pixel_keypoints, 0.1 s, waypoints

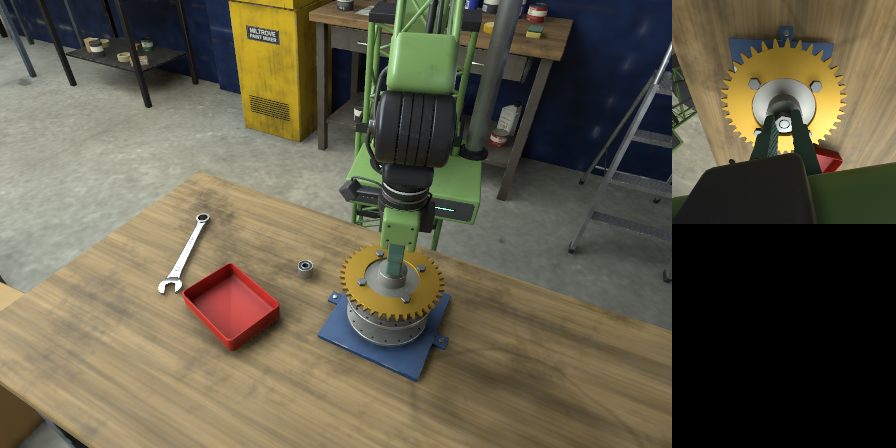R 91 70 669, -2 77 64, -18 63 -76, 18. Camera 617, 1 -76 -64

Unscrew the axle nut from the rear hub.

R564476503554557493557571513
